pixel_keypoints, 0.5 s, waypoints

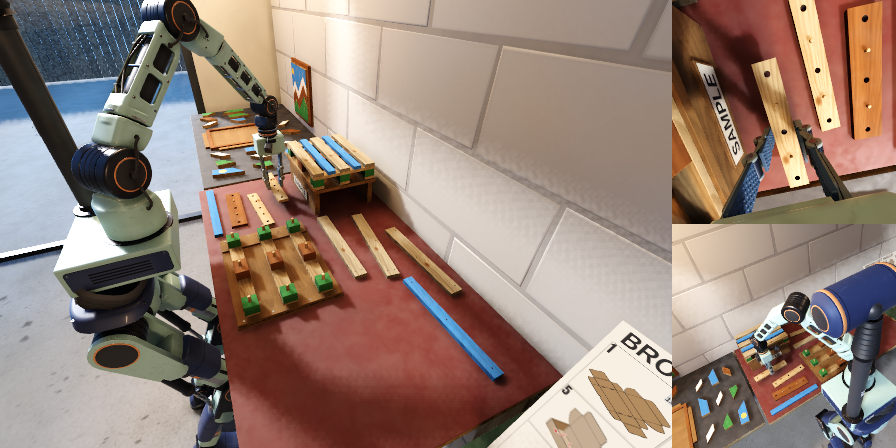R -229 -155 1201, 0 81 58, -91 25 -34, 35. Base. Camera 630, -1 -81 -59

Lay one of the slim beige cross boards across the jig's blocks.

R430383442437430443432433448
